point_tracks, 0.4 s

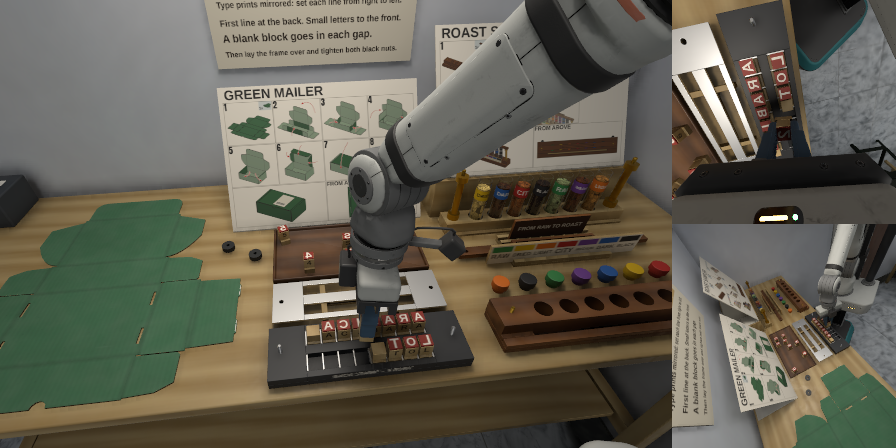R 44 137 515, -5 84 55, -1 55 -84, 18. Base. Camera 521, -1 -77 -63
0: (376.0, 253.2, 0.449)
1: (365.4, 310.4, 0.530)
2: (367.1, 331.1, 0.499)
base: (0.000, 0.000, 0.000)

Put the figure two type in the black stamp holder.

0: (371.9, 274.7, 0.456)
1: (360.9, 333.8, 0.528)
2: (363.3, 345.1, 0.512)
